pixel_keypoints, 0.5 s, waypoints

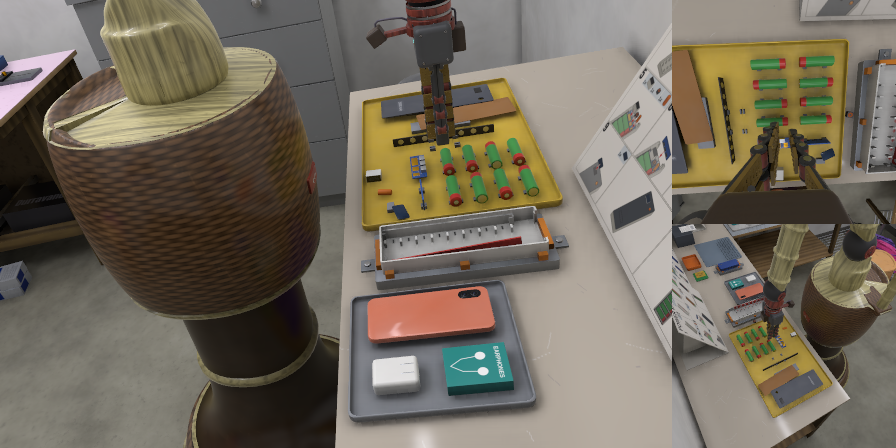R 169 -151 959, 19 81 55, -5 57 -82, 15. Camera 1314, -19 -79 -58

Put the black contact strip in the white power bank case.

R595231606601322600603334603
